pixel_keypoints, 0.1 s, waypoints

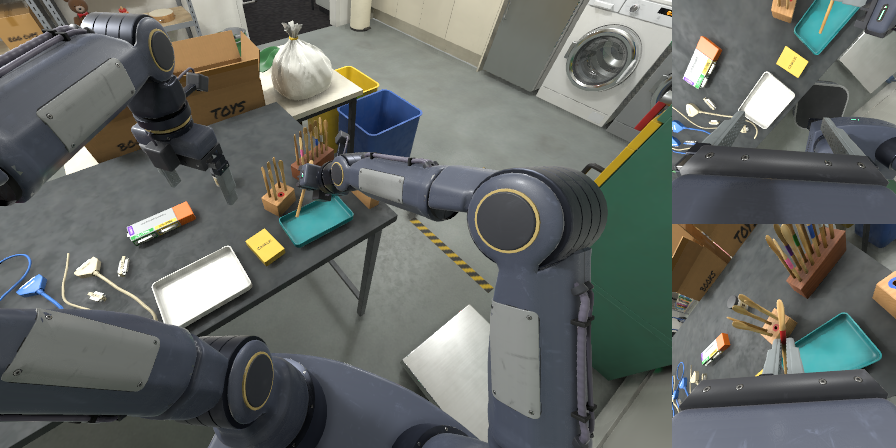R -72 -96 741, -48 0 88, 87 15 47, 7. L -235 -64 515, 0 61 79, 94 28 -22, 110. Camera 670, 0 -61 -79

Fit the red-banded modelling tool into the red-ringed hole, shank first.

R493435505464438500471439497 L335355500397459500335430500
